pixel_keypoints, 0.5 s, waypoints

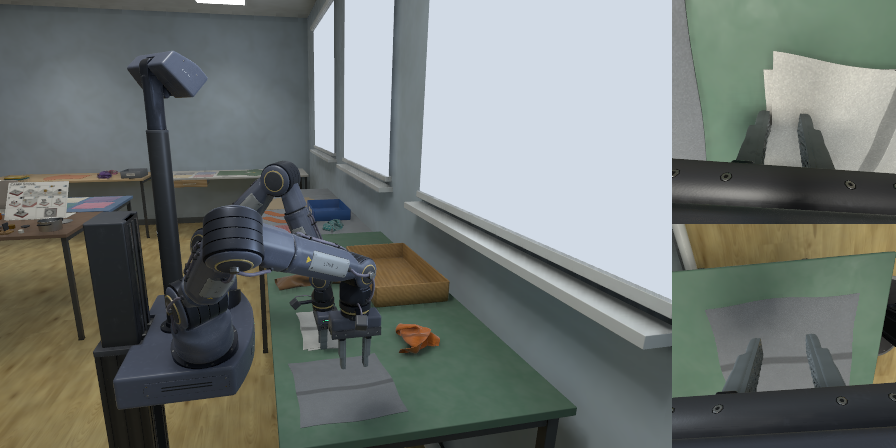R 41 314 932, 0 97 25, -98 5 -19, 41. L -41 369 1271, -1 96 28, -19 -28 94, 27. Base. Camera 688, 0 -97 -25

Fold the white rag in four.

R518632500 L486623503485669500487678509 B500500500
